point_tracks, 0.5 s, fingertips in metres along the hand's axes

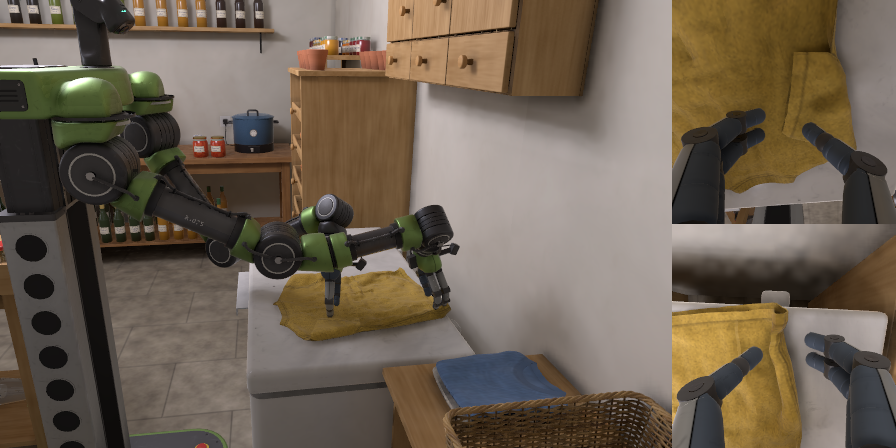R 246 183 1217, 23 89 38, 29 31 -90, 44, tips 0 -31 145, 12 29 146, -12 30 146. L -12 204 1211, -1 94 34, -8 34 -94, 38, tips 0 28 145, 12 -27 147, -12 -27 147. Base. Camera 1484, 1 -95 -32
0: (424.9, 254.3, 1.171)
1: (426.8, 290.1, 1.246)
2: (438.8, 301.4, 1.189)
3 thumb: (0.000, -0.031, 0.145)
4 index: (0.012, 0.029, 0.146)
5 middle: (-0.012, 0.030, 0.146)
10: (330.5, 260.6, 1.171)
11: (329.0, 310.3, 1.184)
12: (331.2, 298.8, 1.239)
13 thumb: (0.000, 0.028, 0.145)
14 index: (0.012, -0.027, 0.147)
15 middle: (-0.012, -0.027, 0.147)
base: (0.000, 0.000, 0.000)

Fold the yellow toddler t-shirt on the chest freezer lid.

0: (427.1, 255.9, 1.176)
1: (430.4, 291.0, 1.251)
2: (442.5, 302.3, 1.193)
4 index: (0.012, 0.030, 0.146)
10: (330.5, 262.8, 1.173)
11: (329.0, 312.4, 1.186)
12: (331.1, 300.8, 1.241)
